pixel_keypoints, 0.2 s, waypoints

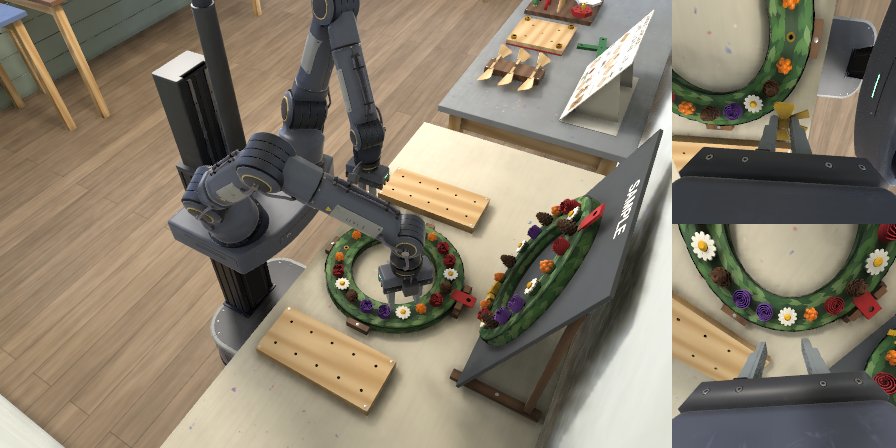R 157 176 1164, 6 69 73, 97 -21 11, 49. L 89 -73 1417, 5 68 73, -85 -36 39, 17. Base. Camera 1105, -5 -68 -73

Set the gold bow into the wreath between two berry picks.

R551587473536640475564629475 L523425483520472482526475486 B500500500
